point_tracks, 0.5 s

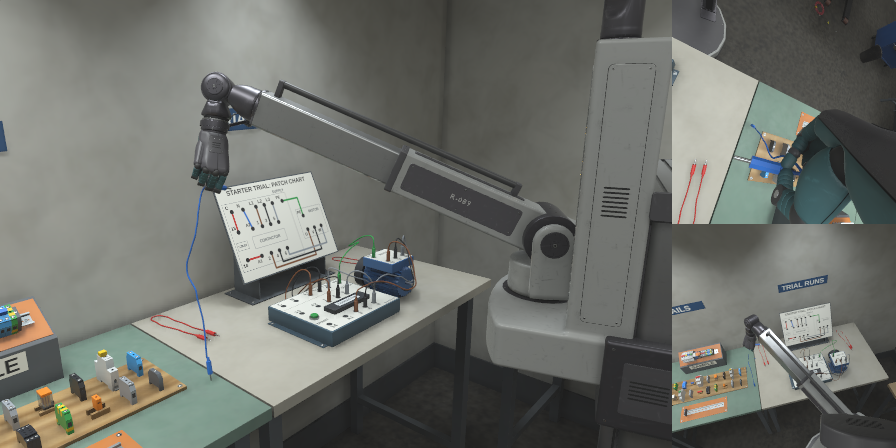R -294 -78 1243, -39 74 55, 29 67 -69, 0, tips 16 41 103, 20 52 103, 7 33 76, -8 29 69, -17 31 62. Base. Camera 667, -1 -97 -26
0: (222.5, 147.5, 1.176)
1: (208.1, 186.9, 1.250)
2: (209.2, 192.2, 1.236)
3: (0.016, 0.041, 0.103)
4: (0.020, 0.052, 0.103)
5: (0.007, 0.033, 0.076)
6: (-0.008, 0.029, 0.069)
7: (-0.017, 0.031, 0.062)
base: (0.000, 0.000, 0.000)

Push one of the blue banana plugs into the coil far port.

0: (222.5, 147.4, 1.176)
1: (208.1, 186.8, 1.250)
2: (209.2, 192.3, 1.236)
3: (0.018, 0.044, 0.102)
4: (0.021, 0.048, 0.100)
6: (-0.008, 0.029, 0.067)
7: (-0.016, 0.031, 0.062)
